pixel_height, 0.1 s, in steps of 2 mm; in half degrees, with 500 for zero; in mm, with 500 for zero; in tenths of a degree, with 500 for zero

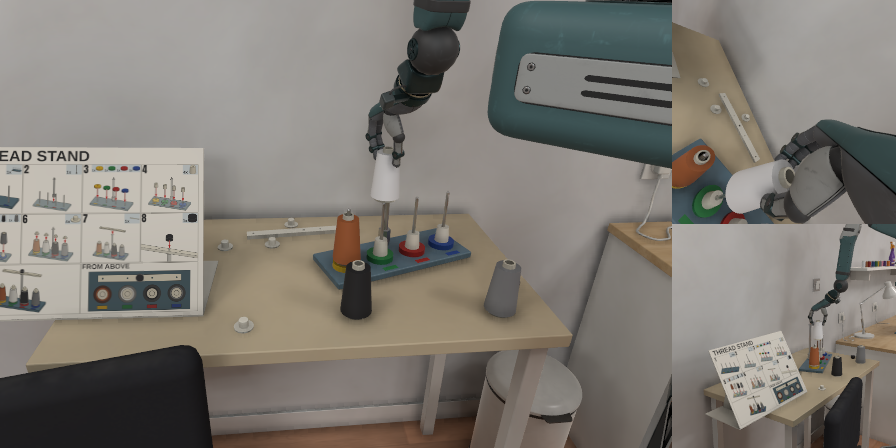R 108 282 879, 12 99 7, -49 -1 87, 37, tips 15 21 124, 23 73 125, 6 73 126. Base. Camera 1309, 1 44 90, 100 -3 0

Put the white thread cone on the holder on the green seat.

R386160508501499499485t501511498i500496499m500495499 B500500500
